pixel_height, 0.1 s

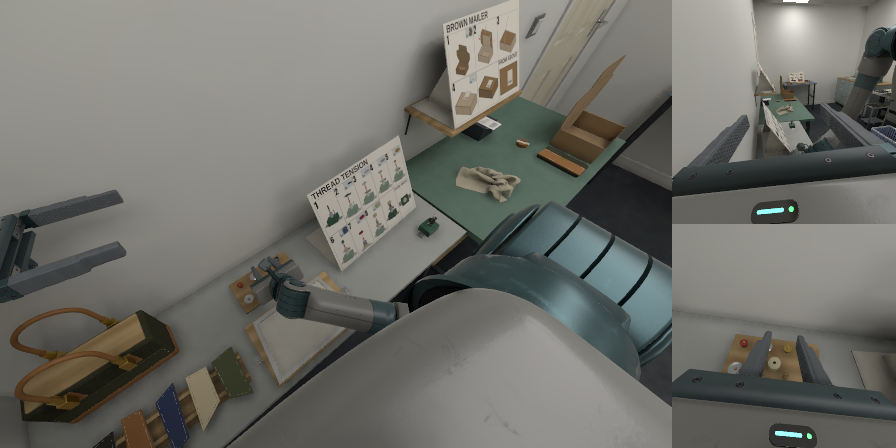R -224 741 399, -50 58 64, 78 -1 62, 44. L -355 341 262, 86 7 50, 51 -12 -85, 128. Camera 832, 0 80 60, 100 0 0

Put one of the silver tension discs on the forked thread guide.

R252269067500492500500 L111221491500500500500
